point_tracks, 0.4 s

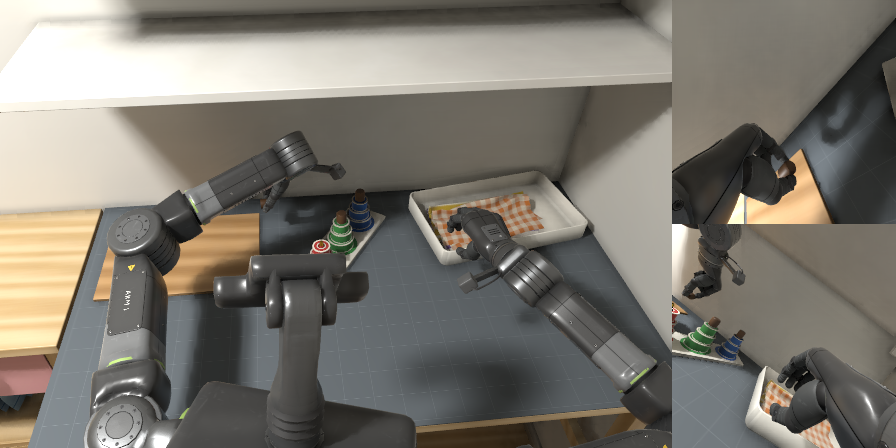R 241 30 1090, -20 20 96, -24 -96 15, 30, tips 15 24 124, 21 69 125, 4 69 125, -13 70 122, -28 72 109. L -151 -48 1200, -36 73 57, 17 66 -73, 7, tips 15 -31 124, 15 -61 125, 7 -45 62, -10 -43 56, -22 -42 51. Base. Camera 855, 1 -74 -67
0: (484.6, 226.5, 0.975)
1: (460.3, 250.5, 1.086)
2: (453.5, 225.9, 1.094)
3: (0.015, 0.024, 0.124)
4: (0.021, 0.069, 0.125)
5: (0.004, 0.069, 0.125)
6: (-0.013, 0.070, 0.122)
7: (-0.028, 0.072, 0.109)
10: (282.3, 156.4, 1.131)
11: (266.0, 204.7, 1.190)
12: (265.0, 196.9, 1.210)
13: (0.015, -0.031, 0.124)
14: (0.015, -0.061, 0.125)
15: (0.007, -0.045, 0.062)
16: (-0.010, -0.043, 0.056)
17: (-0.022, -0.042, 0.051)
base: (0.000, 0.000, 0.000)

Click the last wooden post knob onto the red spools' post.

0: (484.5, 226.5, 0.975)
1: (460.2, 250.5, 1.086)
2: (453.4, 226.0, 1.094)
4: (0.021, 0.070, 0.125)
5: (0.004, 0.070, 0.125)
10: (282.5, 156.0, 1.130)
11: (266.0, 203.3, 1.192)
12: (265.2, 197.6, 1.206)
13: (0.018, -0.056, 0.114)
14: (0.020, -0.036, 0.114)
15: (0.007, -0.045, 0.063)
16: (-0.010, -0.043, 0.055)
17: (-0.021, -0.041, 0.051)
